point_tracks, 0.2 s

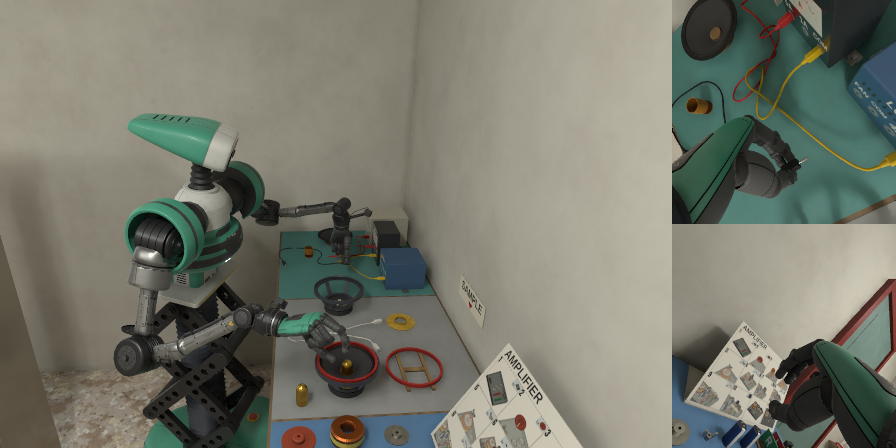R 3 284 1009, 67 74 -8, 66 -65 -38, 29, tips 15 25 124, 23 68 125, 6 69 126, -10 40 66, -21 39 59. L 40 143 1755, 7 98 -16, 9 -17 -98, 7, tips 15 -34 125, 22 -56 126, 6 -57 125, -10 -43 56, -22 -42 51. Base. Camera 886, 2 -92 -38
0: (300.7, 310.0, 1.019)
1: (329.3, 356.3, 1.018)
2: (343.8, 344.5, 1.000)
3: (0.015, 0.025, 0.124)
4: (0.023, 0.068, 0.125)
5: (0.006, 0.069, 0.126)
6: (-0.010, 0.040, 0.066)
7: (-0.021, 0.039, 0.059)
10: (343.2, 229.3, 1.774)
11: (345.7, 259.5, 1.741)
12: (344.9, 260.1, 1.768)
13: (0.015, -0.034, 0.125)
14: (0.022, -0.056, 0.126)
15: (0.006, -0.057, 0.125)
16: (-0.010, -0.043, 0.056)
17: (-0.022, -0.042, 0.051)
base: (0.000, 0.000, 0.000)

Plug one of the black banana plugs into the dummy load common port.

0: (300.4, 309.9, 1.019)
1: (329.1, 356.3, 1.018)
2: (343.7, 344.3, 0.999)
4: (0.023, 0.069, 0.125)
7: (-0.021, 0.039, 0.060)
10: (343.1, 229.2, 1.774)
11: (345.5, 259.5, 1.745)
12: (345.0, 260.0, 1.764)
13: (0.017, -0.061, 0.114)
14: (0.020, -0.042, 0.119)
15: (0.005, -0.046, 0.119)
17: (-0.021, -0.041, 0.052)
